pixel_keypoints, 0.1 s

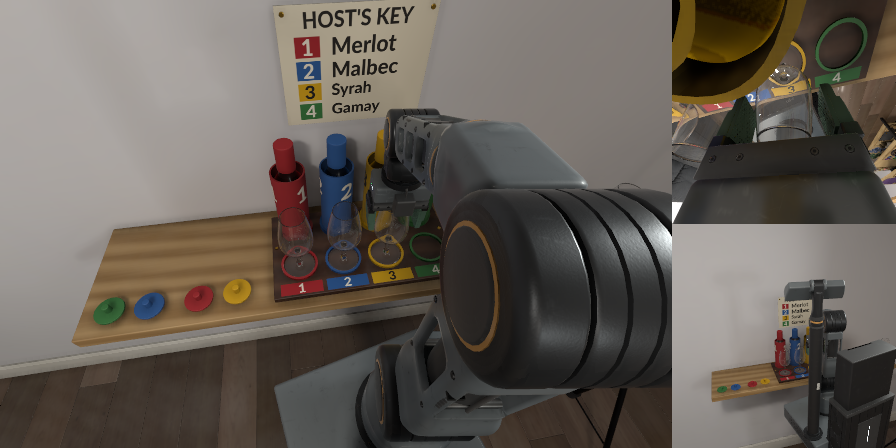R 110 -12 603, 0 64 77, 100 -5 4, 77. Base. Camera 592, 0 -64 -77

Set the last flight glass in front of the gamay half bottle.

R569400462 B500500500
